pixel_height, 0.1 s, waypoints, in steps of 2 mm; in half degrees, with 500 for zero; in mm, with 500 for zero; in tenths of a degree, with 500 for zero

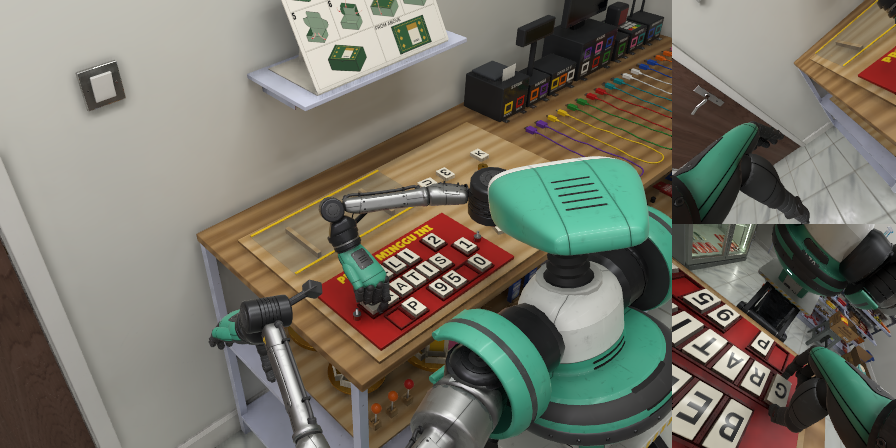R 30 1017 1026, 0 100 -1, 64 0 -77, 25, tips 15 19 124, 15 73 125, 6 45 62, -10 43 56, -22 42 51. L -192 917 797, 0 100 -1, 64 -1 -77, 96, tips 15 12 123, 21 -106 124, 4 -106 125, -13 -107 122, -28 -104 102. Base. Camera 1898, -3 62 79, 100 5 0

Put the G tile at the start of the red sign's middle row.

R371302438500501500502t500499500i500500500m500499501r501500500l501499501 L251355491501499500500 B500500500
